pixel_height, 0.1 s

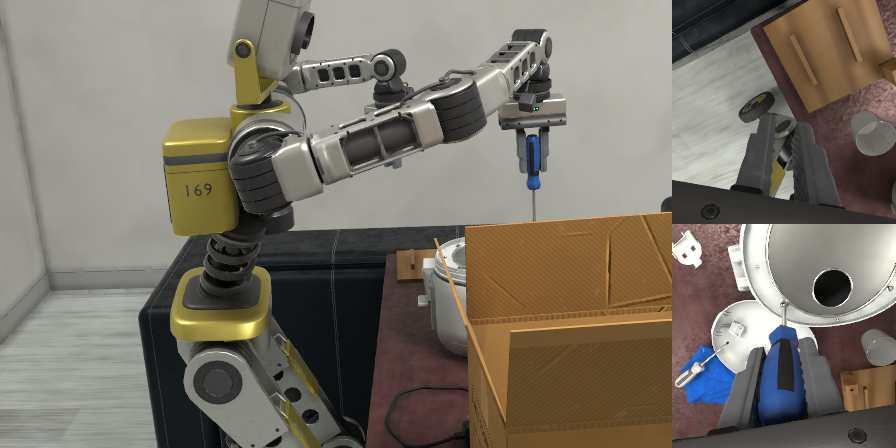R 317 495 1656, 2 100 0, -100 2 4, 24. L 83 574 2014, -1 100 0, 72 0 -70, 15. Base. Camera 817, -2 33 94, 100 7 0

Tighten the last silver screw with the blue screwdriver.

R532167315499556500476 L392161243500500500500 B500500500
